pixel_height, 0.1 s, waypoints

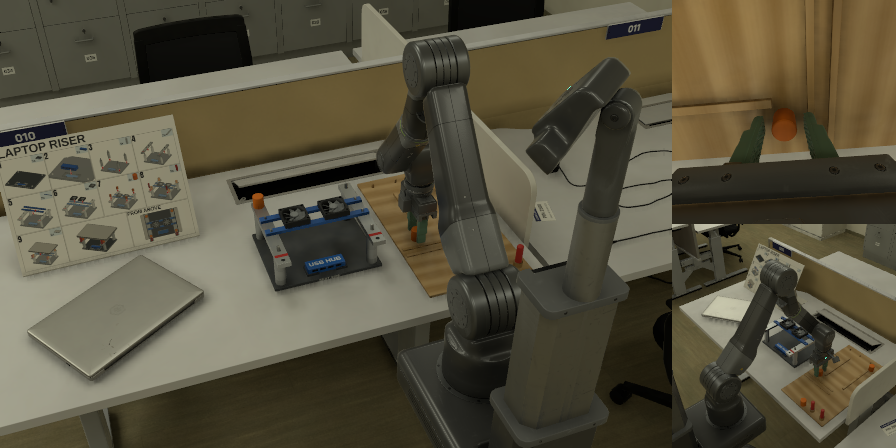R 171 1183 1511, 0 100 0, 33 0 -95, 43. Base. Camera 1213, -1 61 79, 100 2 0

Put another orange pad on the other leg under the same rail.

R416230031500500500474 B500500500
